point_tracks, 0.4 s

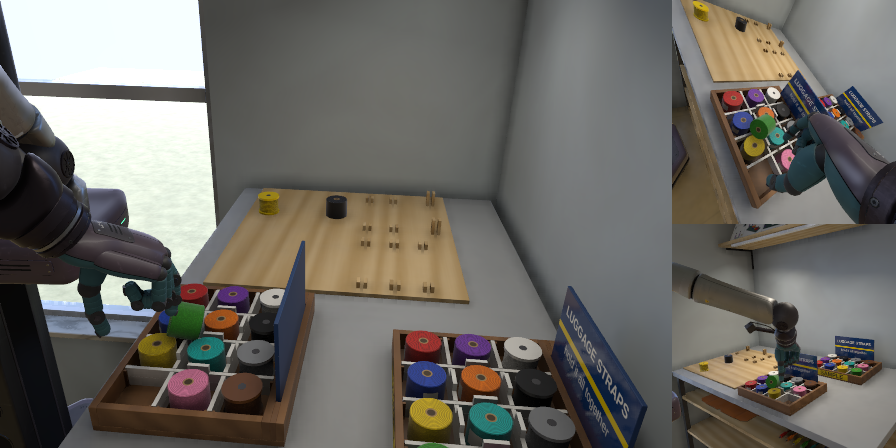R -223 103 582, -6 88 47, 85 -20 48, 39, tips 15 9 125, 15 84 125, 7 43 75, -10 40 66, -21 39 60. Base. Camera 455, 2 -91 -41
0: (122.7, 219.9, 0.526)
1: (109.4, 321.6, 0.568)
2: (163.8, 306.7, 0.596)
3: (0.015, 0.009, 0.125)
4: (0.015, 0.084, 0.125)
5: (0.007, 0.043, 0.075)
6: (-0.010, 0.040, 0.066)
7: (-0.021, 0.039, 0.060)
base: (0.000, 0.000, 0.000)

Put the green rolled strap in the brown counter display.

0: (119.7, 226.9, 0.519)
1: (111.1, 312.1, 0.585)
2: (165.9, 307.0, 0.597)
4: (0.015, 0.084, 0.126)
7: (-0.021, 0.039, 0.059)
